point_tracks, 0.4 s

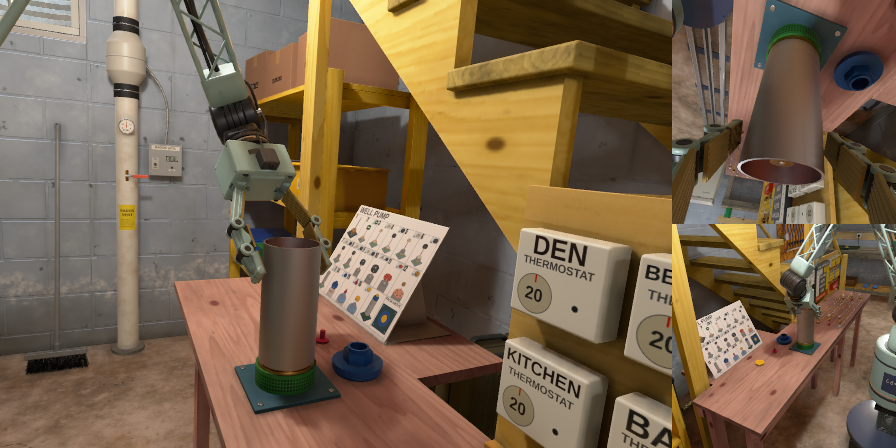R -75 67 701, 37 82 -44, 80 -3 60, 113. Camera 386, 7 -99 -15
0: (267.6, 205.5, 0.754)
1: (252.7, 267.5, 0.661)
2: (322.4, 260.2, 0.741)

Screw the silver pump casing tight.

0: (278.8, 177.3, 0.712)
1: (255.8, 251.3, 0.651)
2: (321.5, 244.6, 0.741)
